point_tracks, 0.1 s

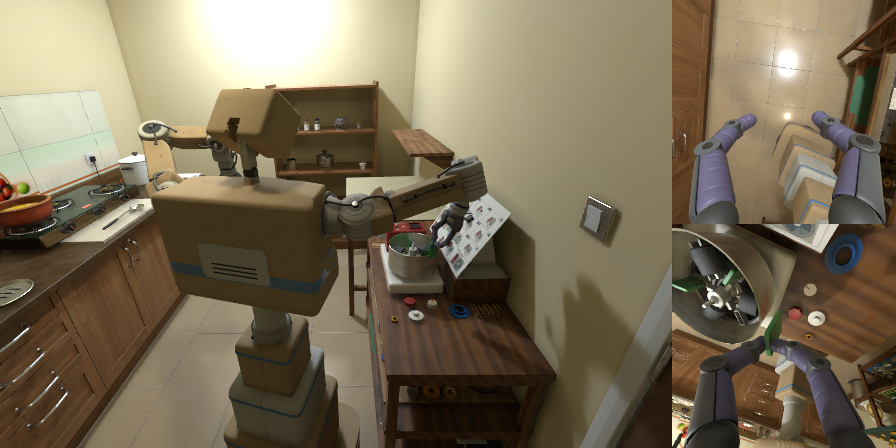R 365 80 1129, -27 82 51, 27 57 -77, 0, tips 0 -25 145, 0 -9 141. L -424 -99 1336, -2 70 71, 99 -10 12, 65, tips 0 41 146, 0 -41 146. Base. Camera 822, -4 -90 -43
0: (452.1, 217.6, 1.067)
1: (435.2, 243.5, 1.136)
2: (438.2, 247.0, 1.121)
3: (0.000, -0.025, 0.145)
4: (0.000, -0.009, 0.141)
10: (229.2, 176.9, 1.251)
11: (245.6, 198.9, 1.341)
12: (225.0, 200.6, 1.331)
13: (0.000, 0.041, 0.146)
14: (0.000, -0.041, 0.146)
base: (0.000, 0.000, 0.000)

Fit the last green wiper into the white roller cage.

0: (433.1, 209.3, 1.114)
1: (419.7, 236.6, 1.174)
2: (423.0, 239.5, 1.159)
3: (0.000, 0.000, 0.134)
4: (0.000, -0.037, 0.118)
10: (229.1, 176.9, 1.251)
11: (245.6, 198.9, 1.341)
12: (225.0, 200.6, 1.331)
13: (0.000, 0.041, 0.145)
14: (0.000, -0.041, 0.147)
